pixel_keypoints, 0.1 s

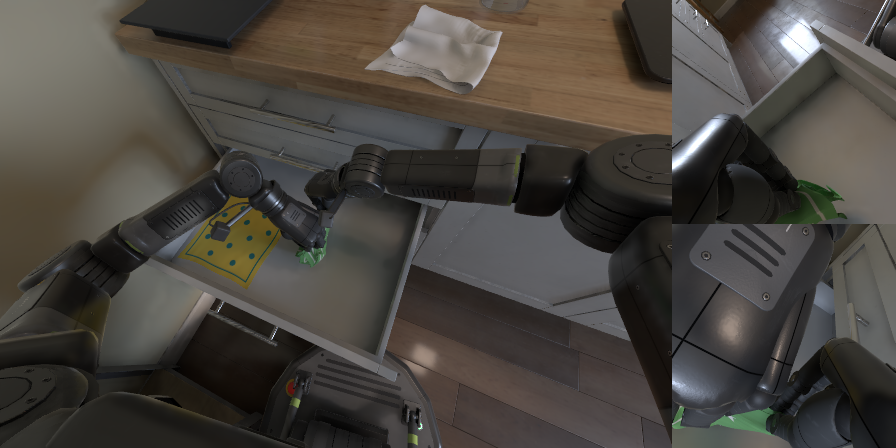R -27 -34 617, 7 46 88, -82 -47 31, 0, tips 14 36 125, 20 50 125, 4 51 127, -13 47 122, -28 49 109. L -66 53 575, 7 45 89, -88 -38 26, 0, tips 13 -36 126, 17 -50 125, 3 -51 126, -13 -47 121, -27 -49 109. Base. Head 14 46. Camera 1153, -7 -46 -88

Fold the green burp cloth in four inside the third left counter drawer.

R474428509484475508478471508t503526489i500486494m500492496r500501500l500500500 L451493511459526509466532509t505472489i502514495m501507497r500501500l500499500 B500500500
